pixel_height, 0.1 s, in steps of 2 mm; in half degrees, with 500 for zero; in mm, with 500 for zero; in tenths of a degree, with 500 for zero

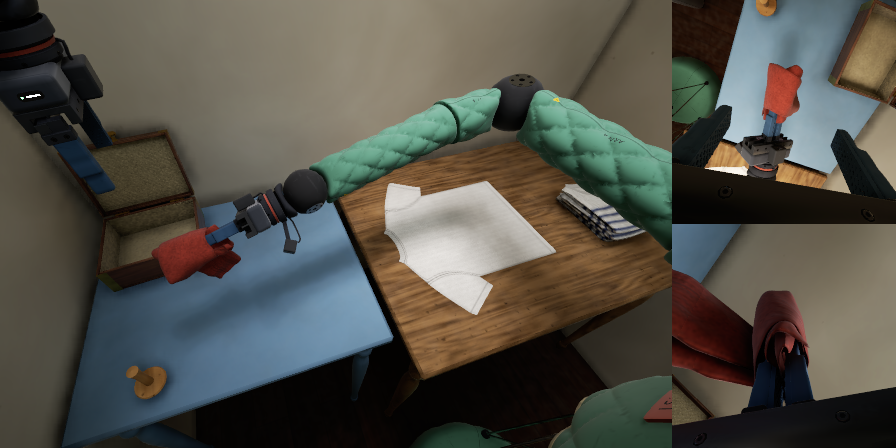R -243 448 349, -87 18 -45, 26 -61 -75, 5. L -303 236 318, 0 100 0, -46 0 89, 95. Base. Camera 1522, 0 75 66, 100 0 0

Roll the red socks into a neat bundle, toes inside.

R206240536535493517496 L098157644500500500500 B500500500
